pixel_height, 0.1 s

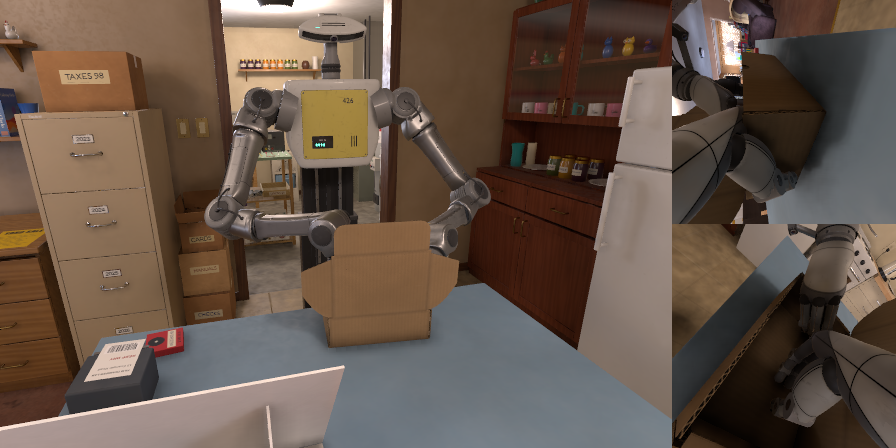R 39 517 835, -19 95 -23, 98 21 4, 21, tips 15 32 134, 25 69 135, 7 70 135, -11 70 132. L 194 517 842, 12 67 -73, 99 1 16, 12, tips 16 -35 133, 24 -62 133, 6 -65 133, -11 -67 130. Base. Camera 542, -1 31 95, 100 2 0

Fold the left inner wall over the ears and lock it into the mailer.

R354323010501499502526t499492500i506534500m500508500r500508500 L420306052497505501514t499508500i501489501m500491501r500491501 B500500500
